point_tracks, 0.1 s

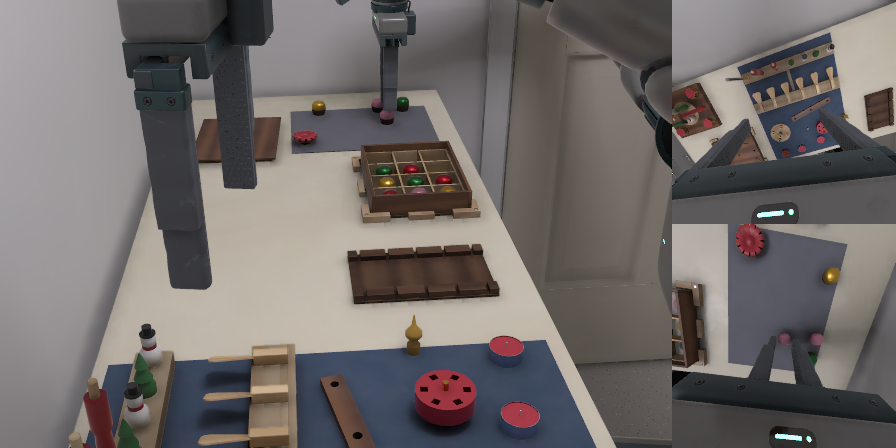R 96 -227 1492, 2 88 48, -6 -48 88, 30. L -81 -6 558, 3 88 48, 12 -48 87, 128. Base. Camera 563, -3 -88 -48
0: (388.1, 33.9, 1.435)
1: (389.2, 103.5, 1.471)
2: (386.0, 94.2, 1.514)
10: (197.3, 41.4, 0.501)
11: (239.8, 168.6, 0.623)
12: (186.6, 271.6, 0.494)
base: (0.000, 0.000, 0.000)

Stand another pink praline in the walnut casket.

0: (386.2, 41.3, 1.441)
1: (387.4, 110.3, 1.478)
2: (384.4, 101.2, 1.519)
10: (197.4, 41.3, 0.501)
11: (239.7, 168.4, 0.623)
12: (186.6, 271.5, 0.494)
